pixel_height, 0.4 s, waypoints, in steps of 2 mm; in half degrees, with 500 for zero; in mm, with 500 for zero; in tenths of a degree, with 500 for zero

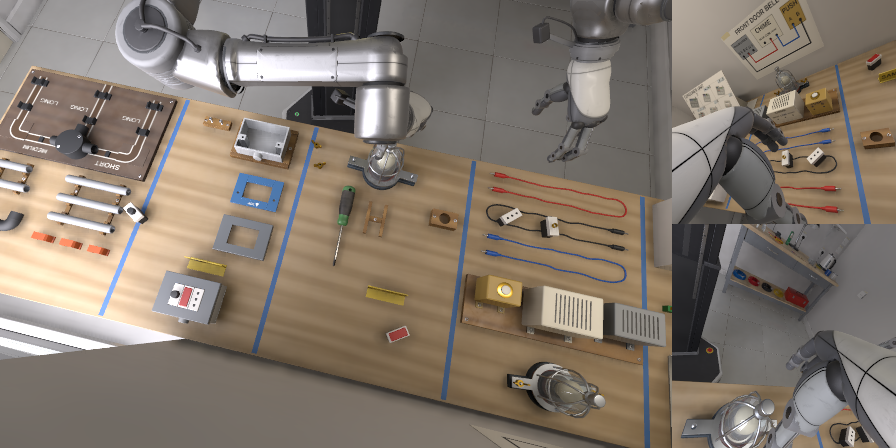R 136 633 378, 0 100 2, 68 -2 73, 70, tips 9 -9 133, 17 107 135, 7 47 81, -11 44 71. L 425 593 359, 0 100 1, -28 -1 96, 87, tips 10 1 134, 26 -102 136, 7 -102 135, -11 -44 71. Base. Camera 1675, 2 96 28, 100 -2 0

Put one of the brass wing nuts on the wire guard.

R389144522499541501481t502511501i500481500m500500500r500500500 L546132541500500500501t500500500i500500500m500500500r500500499 B500500500
